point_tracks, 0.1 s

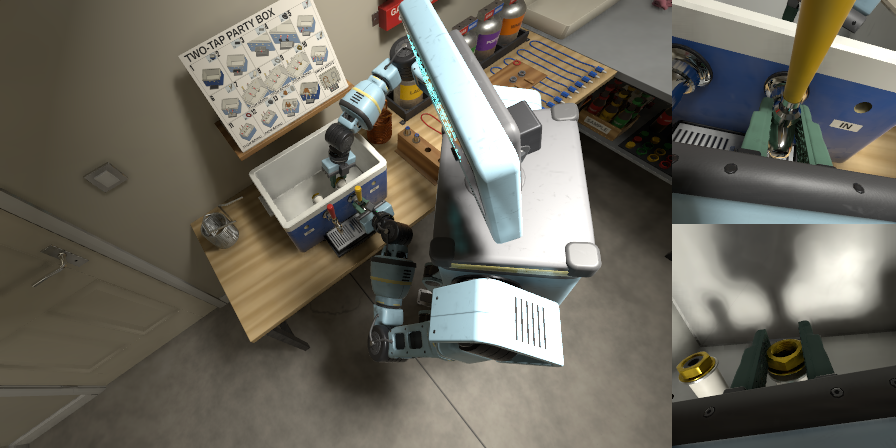R 8 -155 1147, -2 56 83, 84 -44 32, 30. L 81 -70 1069, -47 -47 75, 81 -57 15, 23. Base. Camera 1079, -16 -46 -87
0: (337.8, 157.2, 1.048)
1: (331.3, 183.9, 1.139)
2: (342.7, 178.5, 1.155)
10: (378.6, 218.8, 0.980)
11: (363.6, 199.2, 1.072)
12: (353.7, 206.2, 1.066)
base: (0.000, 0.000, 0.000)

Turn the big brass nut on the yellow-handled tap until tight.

0: (328.5, 162.8, 1.042)
1: (335.8, 182.2, 1.148)
2: (340.1, 178.9, 1.148)
10: (378.2, 219.1, 0.980)
11: (360.8, 201.2, 1.071)
12: (356.1, 204.4, 1.068)
